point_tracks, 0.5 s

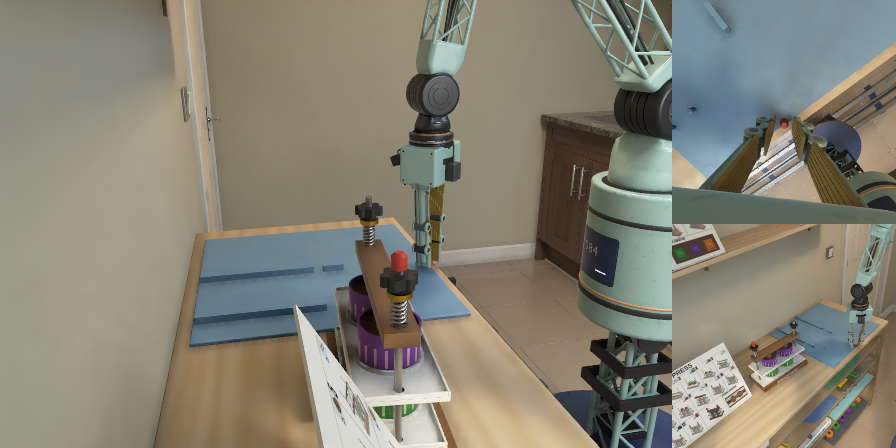R 201 63 1201, 3 95 32, 59 -27 76, 34. Camera 486, -3 -95 -32
0: (428.7, 198.9, 1.163)
1: (421.7, 255.9, 1.181)
2: (433.0, 248.1, 1.222)

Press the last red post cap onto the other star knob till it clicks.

0: (429.1, 200.9, 1.163)
1: (421.8, 257.7, 1.182)
2: (433.1, 249.8, 1.223)
